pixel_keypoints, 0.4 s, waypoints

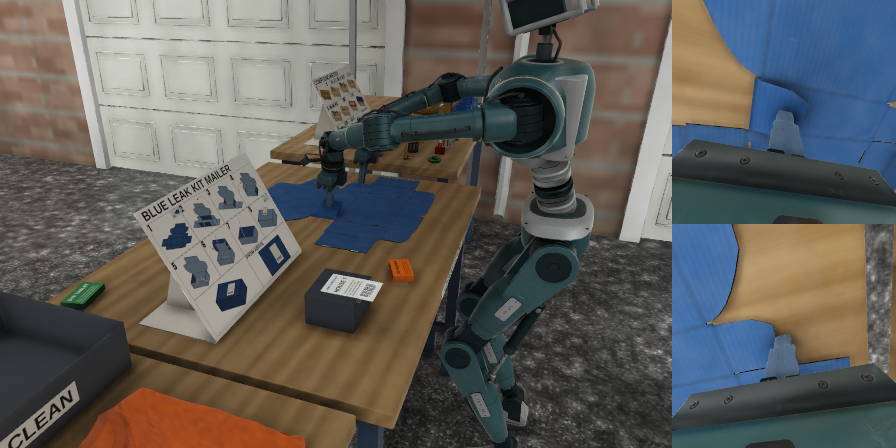R 91 -157 1901, -12 87 47, 38 -39 84, 0. L -20 -68 1649, -6 81 58, 39 -52 76, 0. Base. Camera 666, -1 -91 -42

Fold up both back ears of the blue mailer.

R528387497522435496524432496 L496427510496473512491479508 B500500500
